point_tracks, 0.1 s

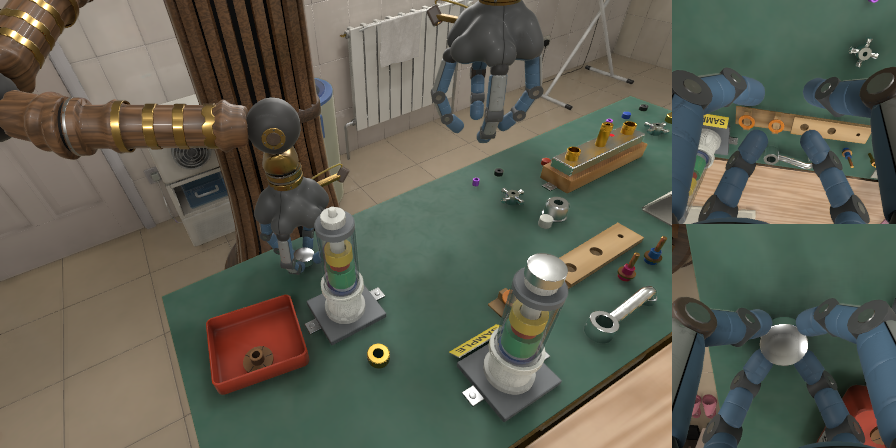R -64 60 802, 11 73 67, -23 67 -70, 35, tips 0 -28 178, 28 0 178, 0 27 177, -27 -1 177. L 236 -168 664, 10 73 67, 9 -68 73, 52, tips 0 36 179, 36 0 179, 0 -35 179, -36 0 179. Base. Camera 601, -10 -74 -67
0: (291.5, 207.1, 0.722)
1: (306.3, 243.5, 0.822)
2: (298.2, 263.7, 0.783)
3: (0.000, -0.028, 0.178)
4: (0.028, 0.000, 0.178)
5: (0.000, 0.027, 0.177)
6: (-0.027, -0.001, 0.177)
10: (491.8, 44.3, 0.584)
11: (476.3, 109.5, 0.690)
12: (483.6, 131.2, 0.638)
13: (0.000, 0.036, 0.179)
14: (0.036, 0.000, 0.179)
15: (0.000, -0.035, 0.179)
16: (-0.036, 0.000, 0.179)
base: (0.000, 0.000, 0.000)

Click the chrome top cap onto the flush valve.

0: (288.8, 193.9, 0.700)
1: (303.3, 235.6, 0.795)
2: (297.1, 250.4, 0.767)
3: (0.000, -0.016, 0.172)
4: (0.009, 0.000, 0.169)
5: (0.000, 0.010, 0.169)
6: (-0.009, 0.000, 0.169)
14: (0.035, 0.000, 0.179)
